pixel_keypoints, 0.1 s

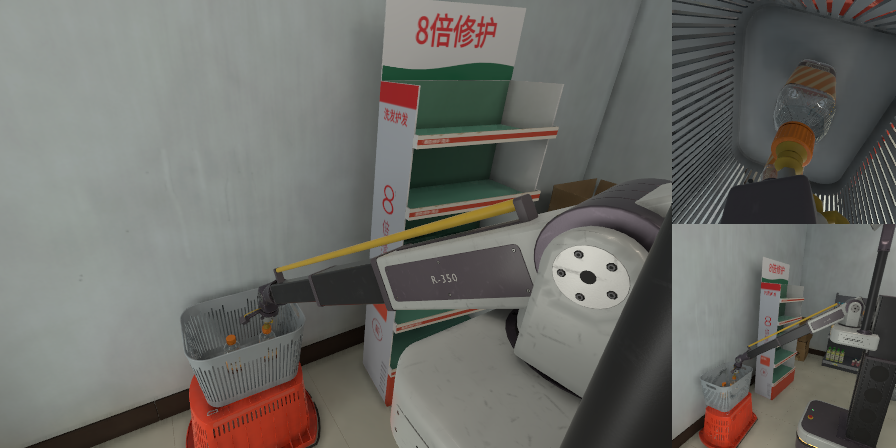R -260 383 1294, -19 77 61, 76 51 -41, 0. Camera 1362, 1 -90 -43

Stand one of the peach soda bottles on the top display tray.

R432623500428649501432654501
